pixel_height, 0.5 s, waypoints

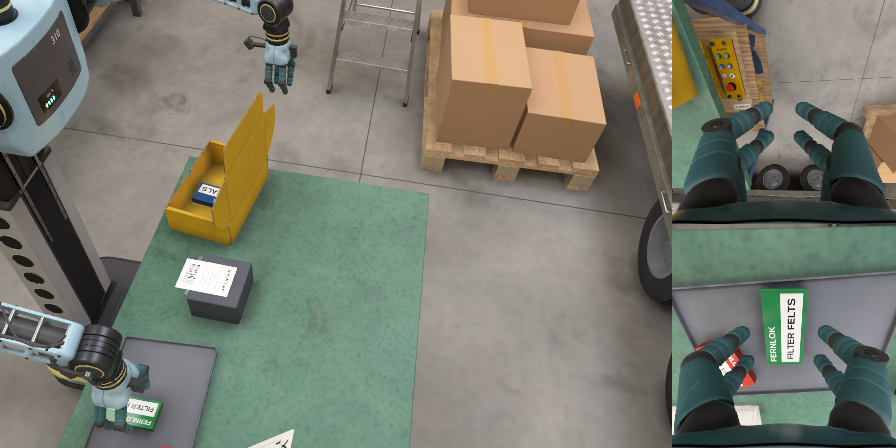R -332 1078 409, 0 100 0, 16 0 99, 70, tips 19 -43 131, 19 43 131, -19 43 131, -19 -43 131. L -94 993 1268, 4 100 -6, 23 5 97, 23, tips 19 20 131, 19 -19 131, -19 -19 131, -19 20 131. Base. Camera 1135, 4 78 62, 100 -6 0

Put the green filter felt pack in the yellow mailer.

R131410020500500500501t500500500i500500500m500500500r500499500 L280084142500500500501t500501500i500500500m500500500r500500499 B500500500
